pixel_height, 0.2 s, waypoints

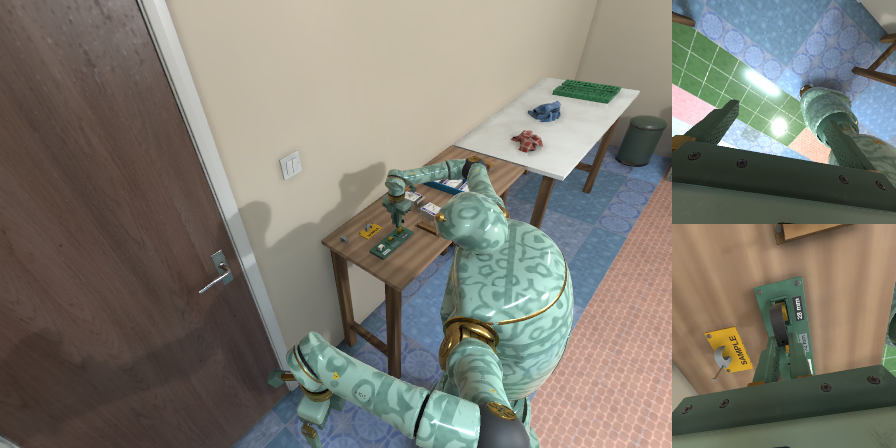R 148 996 1205, 0 100 -1, 71 -1 -70, 13. L -101 773 337, 0 100 0, 39 0 92, 110. Base. Camera 1083, -7 63 77, 99 11 0

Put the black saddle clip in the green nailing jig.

R396224077500502500487 L327413310 B500500500
